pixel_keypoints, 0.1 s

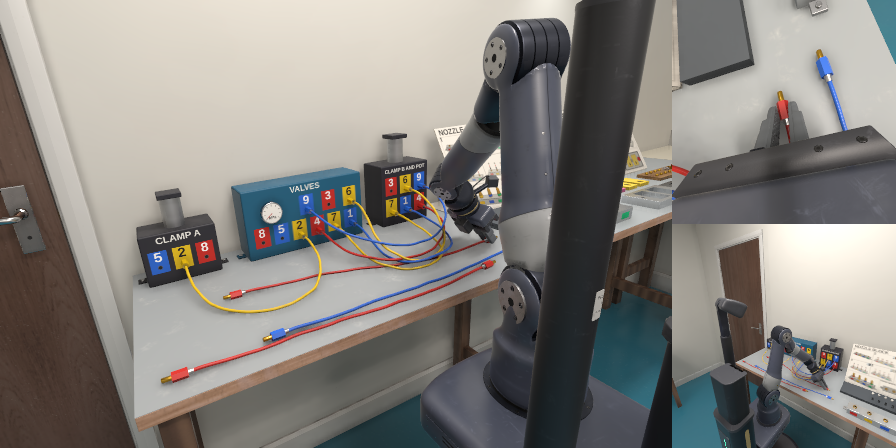R 394 33 982, 62 59 52, 47 26 -84, 15. Base. Camera 398, -7 -94 -33

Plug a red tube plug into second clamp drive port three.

R633469495649511489655513501 B500500500
